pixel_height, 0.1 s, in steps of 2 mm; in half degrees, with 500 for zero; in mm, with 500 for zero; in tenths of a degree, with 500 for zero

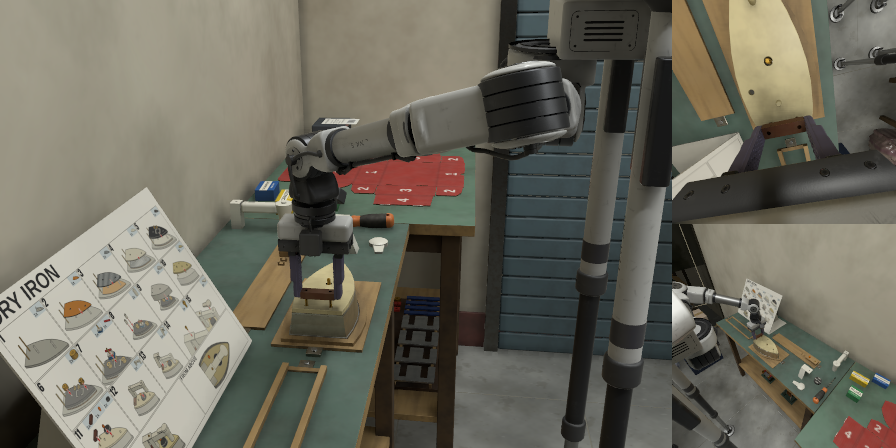R -44 509 1042, 0 100 0, 98 0 -19, 55. Base. Camera 1399, -1 36 93, 100 3 0

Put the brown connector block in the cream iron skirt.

R317293441500500500491 B500500500
